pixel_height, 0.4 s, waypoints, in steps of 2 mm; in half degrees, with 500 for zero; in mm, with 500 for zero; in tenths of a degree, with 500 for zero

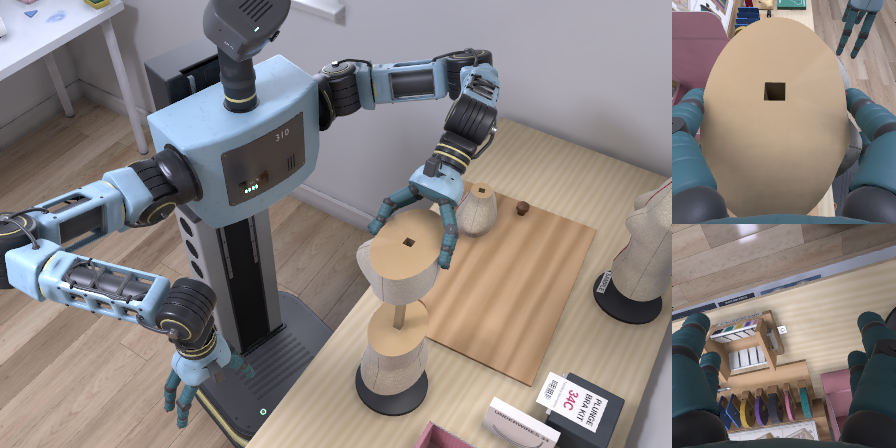R -207 943 504, 0 100 0, 75 0 66, 112, tips 19 -66 131, 19 66 131, -19 66 131, -19 -66 131. L 115 773 668, -45 59 -67, -83 0 55, 102, tips 19 53 132, 19 -65 130, -19 -63 132, -19 72 127. Base. Camera 1996, 0 74 68, 100 0 0

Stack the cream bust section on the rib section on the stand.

R209387526500500500500 L404280561500500500486t500469499i501536505m501541503r501461507 B500500500
